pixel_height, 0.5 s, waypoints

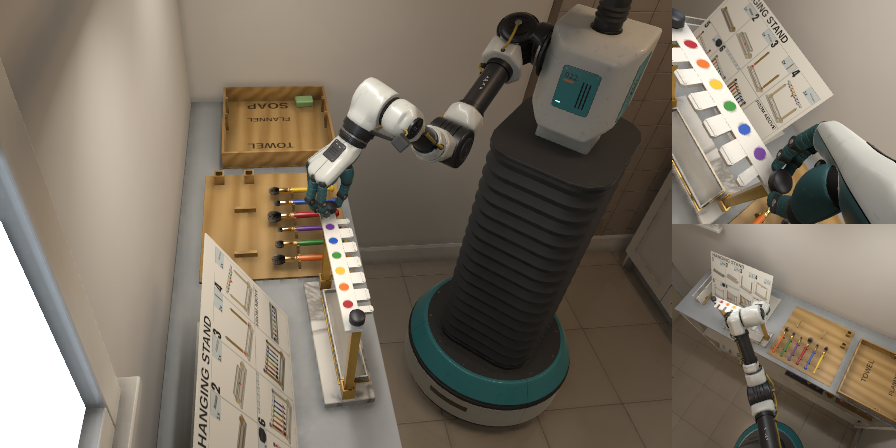R 32 757 871, 1 100 0, -81 1 -59, 21, tips 14 28 125, 24 63 126, 6 65 126, -10 40 65, -21 40 59. Base. Camera 1016, 4 68 73, 100 -6 0

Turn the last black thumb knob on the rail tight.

R330205260502608501484t503515495i498493497m500493496r500500494l501501495 B500500500
